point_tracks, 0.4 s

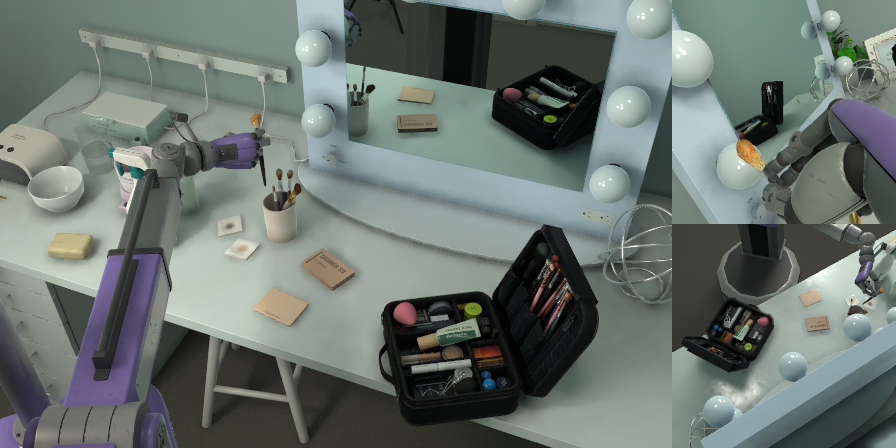R -175 -195 1762, 34 -27 90, 93 -1 -36, 6, tips 16 36 121, 23 57 122, 6 56 122, -8 29 64, -17 31 57. Camera 1290, -4 -74 -67
0: (231.7, 145.2, 1.654)
1: (251.1, 135.6, 1.767)
2: (261.7, 135.0, 1.757)
3: (0.016, 0.036, 0.121)
4: (0.023, 0.057, 0.122)
5: (0.006, 0.056, 0.122)
6: (-0.008, 0.029, 0.064)
7: (-0.017, 0.031, 0.057)

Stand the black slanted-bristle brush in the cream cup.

0: (232.0, 154.3, 1.668)
1: (253.4, 145.0, 1.779)
2: (261.3, 144.2, 1.772)
3: (0.017, 0.046, 0.118)
4: (0.022, 0.050, 0.121)
5: (0.005, 0.052, 0.120)
6: (-0.008, 0.029, 0.063)
